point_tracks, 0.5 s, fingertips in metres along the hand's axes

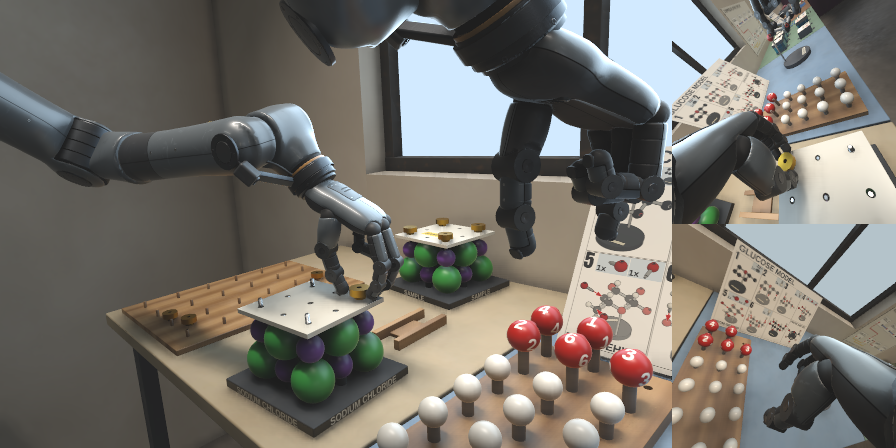R 168 4 340, 8 98 20, 97 -12 20, 40, tips 17 8 124, 27 84 125, 6 44 75, -13 40 67. L 27 77 607, 7 98 20, -91 -2 41, 26, tips 18 -26 123, 26 -69 124, 6 -69 125, -13 -41 58. Base. Camera 329, -8 -98 -20
0: (576.1, 50.3, 0.316)
1: (534.5, 233.2, 0.334)
2: (607.7, 223.0, 0.346)
3 thumb: (0.017, 0.008, 0.124)
4 index: (0.027, 0.084, 0.125)
5 middle: (0.006, 0.044, 0.075)
6 ring: (-0.013, 0.040, 0.067)
10: (350.8, 190.1, 0.583)
11: (339.9, 282.9, 0.616)
12: (374.0, 285.5, 0.598)
13 thumb: (0.018, -0.026, 0.123)
14 index: (0.026, -0.069, 0.124)
15 middle: (0.006, -0.069, 0.125)
16 ring: (-0.013, -0.041, 0.058)
base: (0.000, 0.000, 0.000)

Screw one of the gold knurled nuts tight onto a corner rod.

0: (576.3, 50.8, 0.316)
1: (534.8, 233.6, 0.334)
2: (607.9, 223.3, 0.346)
6 ring: (-0.013, 0.041, 0.067)
10: (351.9, 190.3, 0.579)
11: (346.5, 288.9, 0.592)
12: (369.6, 280.7, 0.616)
13 thumb: (0.016, -0.029, 0.123)
14 index: (0.025, -0.064, 0.125)
15 middle: (0.006, -0.064, 0.125)
16 ring: (-0.013, -0.040, 0.067)
